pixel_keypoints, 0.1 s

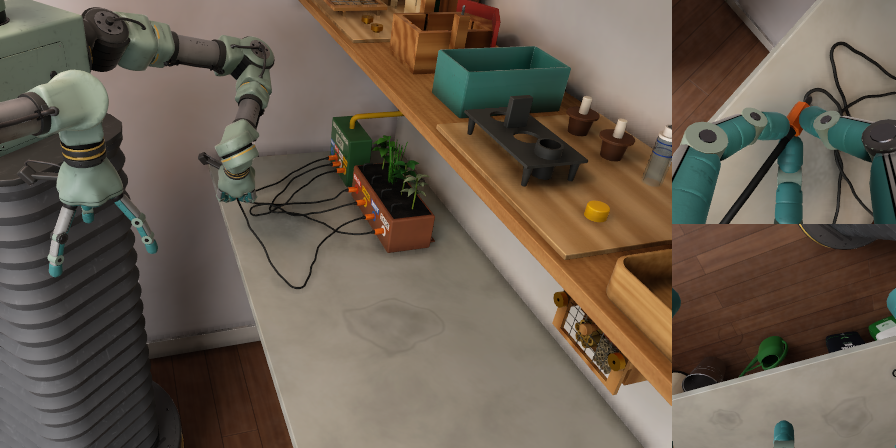R -373 29 1014, -7 83 56, 51 -45 73, 142, tips 0 -82 147, 71 41 147, -71 41 147. L -249 -67 1610, -14 39 91, -5 -92 39, 10, tips 0 21 147, 9 0 143, -9 0 143. Base. Camera 1765, 7 -83 -56

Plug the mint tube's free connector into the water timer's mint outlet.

R253427500222564500302492500 L407417524412434525410455525t500497499i480505487m520503488 B500500500
